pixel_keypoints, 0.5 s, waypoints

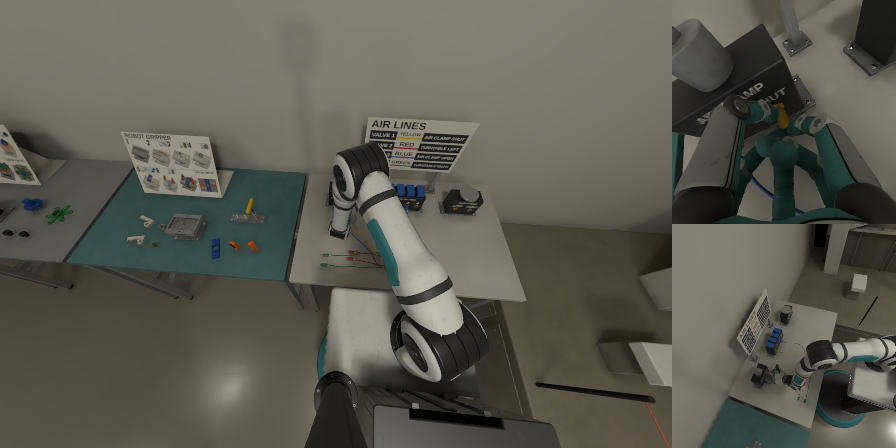R 62 -83 1080, 19 -41 89, 9 91 40, 26, tips 0 -23 145, 11 7 143, -10 -14 110, 13 -19 86, -9 6 142. Base. Camera 940, 0 -51 -86

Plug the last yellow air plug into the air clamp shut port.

R508483503511460499512478505t500499501i487494494m497497490r499502507l514496493 B500500500
